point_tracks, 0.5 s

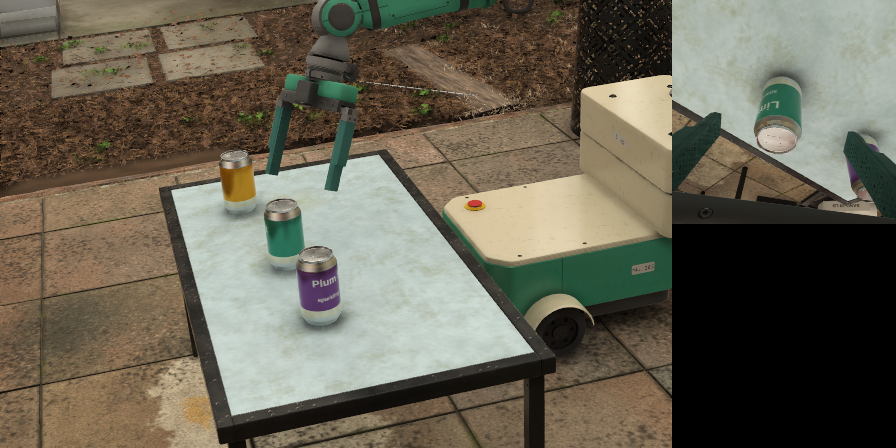R -58 -83 1836, -22 97 9, 75 22 -62, 128. Camera 1261, -8 -90 -43
0: (315.9, 105.9, 1.825)
1: (270.2, 166.5, 1.882)
2: (333.3, 183.4, 1.790)

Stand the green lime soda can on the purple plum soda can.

0: (308.4, 124.2, 1.825)
1: (262.8, 184.3, 1.882)
2: (325.5, 202.2, 1.789)
